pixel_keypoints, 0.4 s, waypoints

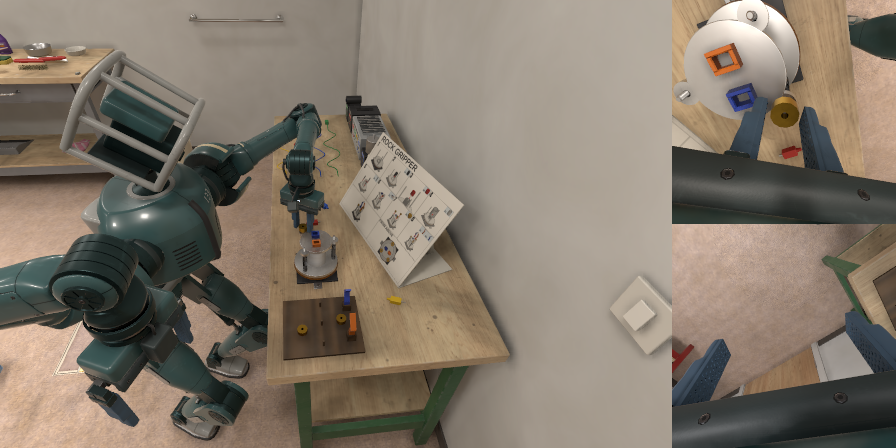R -244 205 495, -3 75 66, 29 -62 73, 110. L -93 4 1025, -3 75 66, -91 -29 29, 32. Base. Camera 820, 3 -75 -66

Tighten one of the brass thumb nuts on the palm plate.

R293647500 L465450500459505481475496517 B500500500
